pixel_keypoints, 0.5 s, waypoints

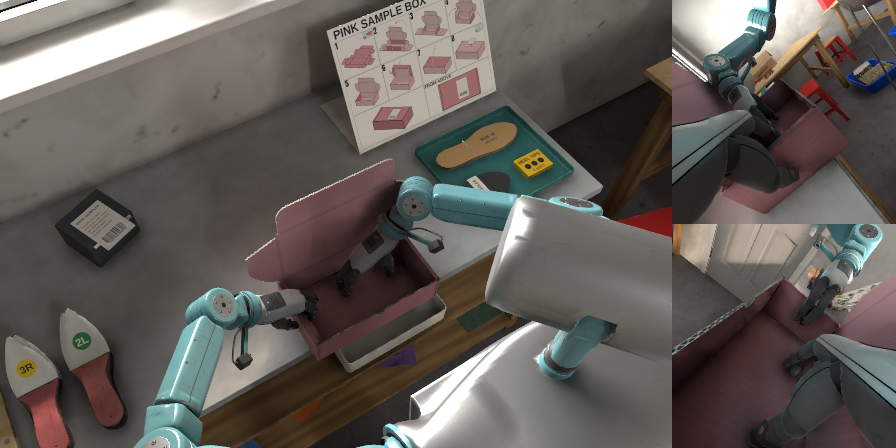R 66 118 1295, 2 61 79, -90 35 -24, 84, tips 16 -2 125, 21 101 126, 5 93 123. L -74 191 1219, 20 45 87, -84 54 -9, 17, tips 15 -40 124, 21 -71 125, 4 -72 124. Base. Camera 1931, 0 -57 -82

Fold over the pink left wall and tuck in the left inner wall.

R533538509556573508509603508t499500500i500499500m500503502 L460605516457651509468643512t500494498i500502500m499500500 B500500500
